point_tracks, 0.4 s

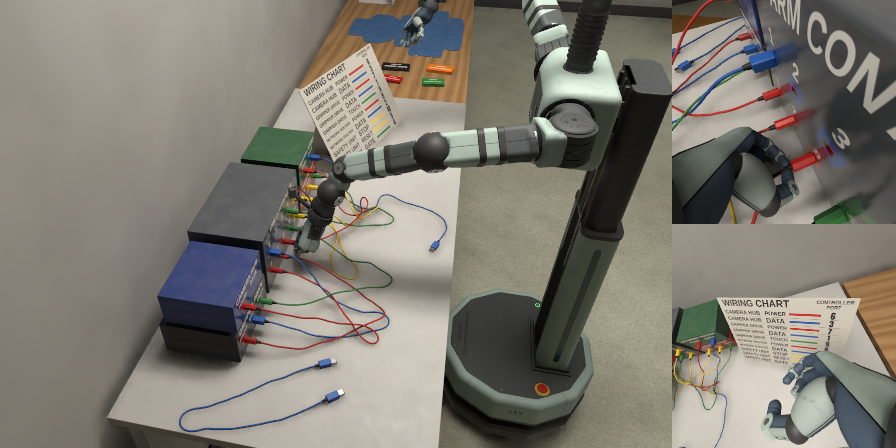R 232 -548 1739, -9 95 -30, -55 20 81, 14, tips 14 20 91, 14 58 91, 6 36 62, -8 34 55. L -107 55 1523, -42 24 87, 9 -95 30, 0, tips 13 -31 90, 16 -44 92, 5 -38 53, -8 -36 47. Base. Camera 1867, -1 -76 -65
0: (412.9, 10.8, 1.775)
1: (414.7, 41.1, 1.725)
2: (407.3, 46.3, 1.753)
3: (0.014, 0.020, 0.091)
4: (0.014, 0.058, 0.091)
5: (0.006, 0.036, 0.062)
6: (-0.008, 0.034, 0.055)
10: (312.5, 233.7, 1.418)
11: (295.5, 240.0, 1.526)
12: (294.6, 247.2, 1.520)
13: (0.013, -0.031, 0.090)
14: (0.016, -0.044, 0.092)
15: (0.005, -0.038, 0.053)
16: (-0.008, -0.036, 0.047)
base: (0.000, 0.000, 0.000)

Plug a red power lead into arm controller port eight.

0: (412.5, 11.0, 1.776)
1: (414.3, 41.3, 1.726)
2: (406.9, 46.5, 1.754)
4: (0.014, 0.059, 0.091)
6: (-0.008, 0.033, 0.055)
10: (309.2, 231.7, 1.419)
11: (292.1, 237.9, 1.527)
12: (291.2, 245.1, 1.521)
13: (0.018, -0.052, 0.076)
14: (0.021, -0.025, 0.076)
